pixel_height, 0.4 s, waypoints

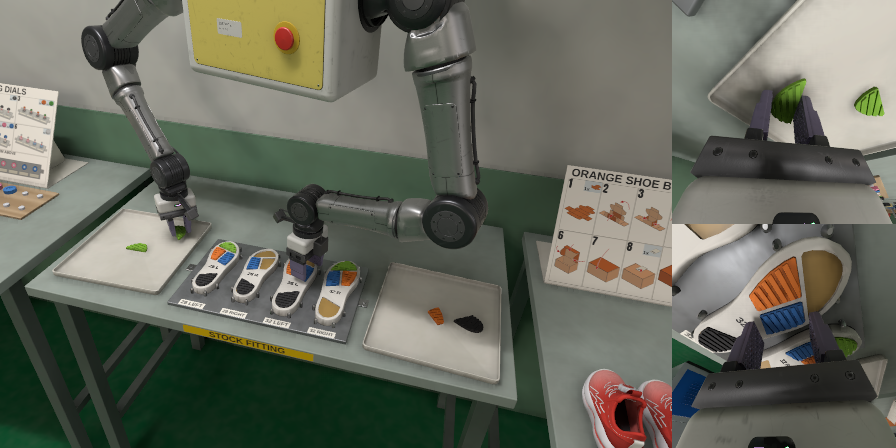R -37 712 881, 0 100 0, 55 0 83, 58. L -392 736 1056, 0 100 0, -87 0 -49, 29. Base. Camera 767, 3 55 83, 100 -5 0

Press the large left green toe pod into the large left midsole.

R329265073500479500500 L198217079500489500489 B500500500
